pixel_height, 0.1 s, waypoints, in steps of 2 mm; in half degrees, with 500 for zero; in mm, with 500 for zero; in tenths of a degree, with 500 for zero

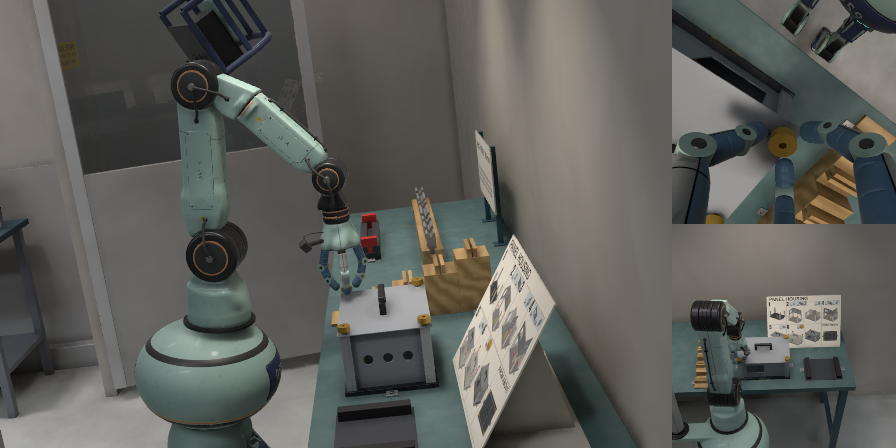R -61 622 1909, 0 100 0, -5 0 100, 34, tips 0 -25 147, 22 12 146, -22 13 147. Base. Camera 1636, -3 24 97, 99 13 0

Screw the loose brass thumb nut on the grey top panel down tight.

R345284507499398500501i500500500m499500500 B500500500
